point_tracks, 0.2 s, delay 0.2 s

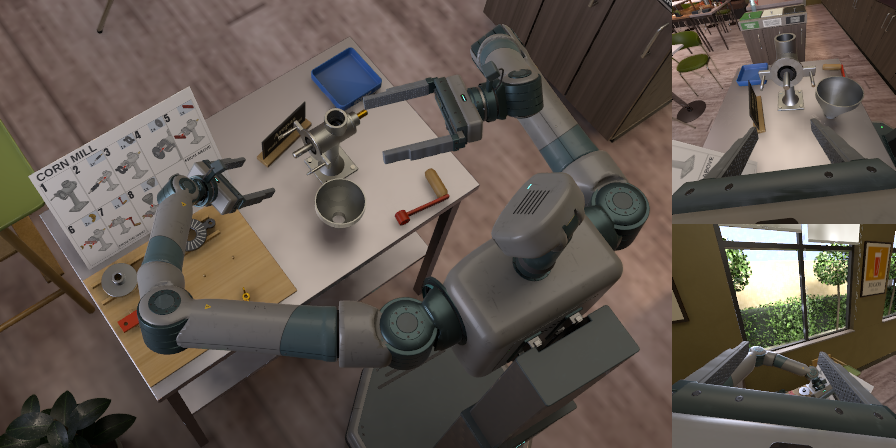R 77 -167 1437, -97 24 -5, -22 -75 62, 128. L -194 -110 1955, 54 -19 82, 67 68 -28, 98. Camera 1920, 4 -41 -91
0: (445.2, 111.3, 1.443)
1: (390.0, 157.1, 1.391)
2: (368.6, 99.5, 1.484)
10: (220.1, 184.7, 1.857)
11: (269.4, 193.5, 1.939)
12: (237.4, 160.3, 1.972)

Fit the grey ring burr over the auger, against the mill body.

0: (445.1, 111.5, 1.443)
1: (389.9, 157.4, 1.391)
2: (368.5, 99.7, 1.483)
10: (182.4, 221.8, 1.862)
11: (231.6, 221.0, 1.950)
12: (193.8, 193.4, 1.977)
